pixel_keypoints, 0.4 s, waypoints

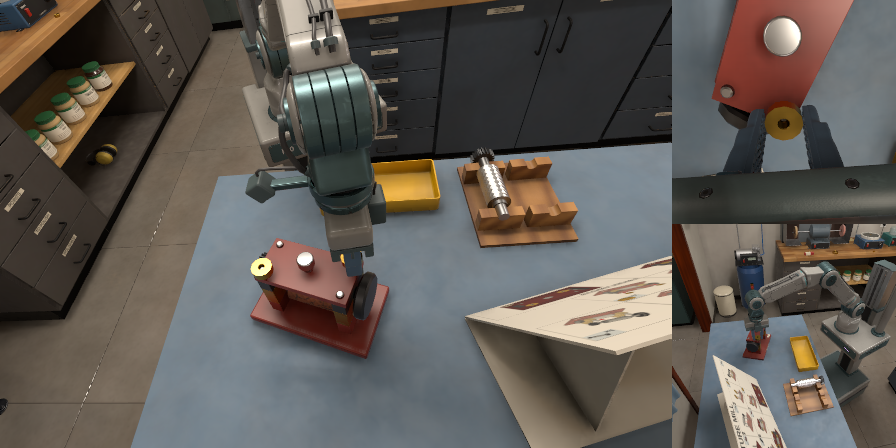R 21 43 490, 11 63 77, -11 -76 64, 29. Camera 548, -12 -62 -77

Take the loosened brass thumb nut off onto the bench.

R506453499527554515502538483
